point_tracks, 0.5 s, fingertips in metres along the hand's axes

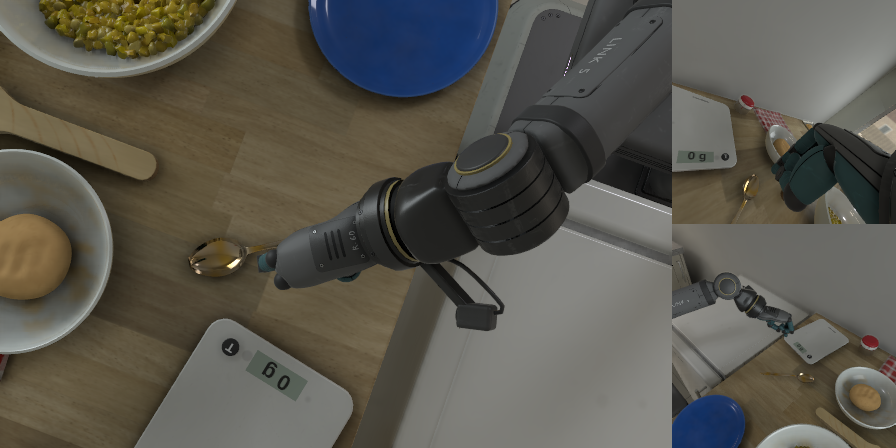R -34 40 662, -24 16 96, -95 17 -27, 0, tips 18 37 67, 15 40 104, 5 37 62. Camera 832, -1 -8 -100
0: (328.5, 253.5, 0.548)
1: (306.0, 268.8, 0.665)
2: (282.9, 273.2, 0.660)
3 thumb: (0.018, 0.037, 0.067)
4 index: (0.015, 0.040, 0.104)
5 middle: (0.005, 0.037, 0.062)

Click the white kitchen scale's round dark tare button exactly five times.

0: (265.8, 314.7, 0.638)
1: (234.1, 336.5, 0.747)
2: (216.2, 346.8, 0.737)
4 index: (0.014, 0.041, 0.105)
